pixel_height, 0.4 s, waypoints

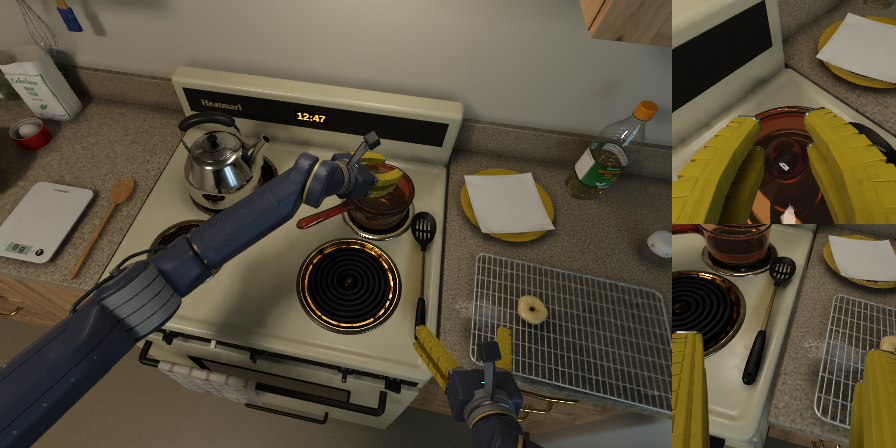R 216 676 216, 2 50 87, 100 0 -2, 110. L 115 674 586, 68 51 53, 62 0 -79, 33. Camera 816, 0 83 55, 100 0 0

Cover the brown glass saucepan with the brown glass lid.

R459334140 L388170138502500499467
